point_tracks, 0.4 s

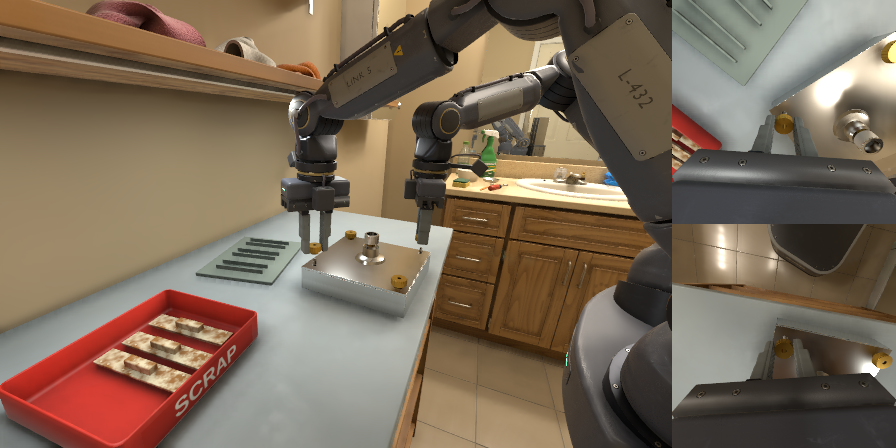R 176 24 639, -3 95 31, -16 30 -94, 24. L -39 38 568, -4 95 32, 91 -10 41, 24. Base. Camera 301, 3 -95 -31
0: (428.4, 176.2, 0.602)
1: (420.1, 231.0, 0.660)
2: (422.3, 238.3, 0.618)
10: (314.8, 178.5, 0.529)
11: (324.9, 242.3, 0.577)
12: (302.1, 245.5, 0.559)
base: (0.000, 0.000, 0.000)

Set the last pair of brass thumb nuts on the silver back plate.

0: (428.5, 180.5, 0.603)
1: (420.0, 235.2, 0.659)
2: (422.0, 241.7, 0.623)
10: (314.4, 183.8, 0.532)
11: (323.3, 247.1, 0.579)
12: (303.7, 250.1, 0.563)
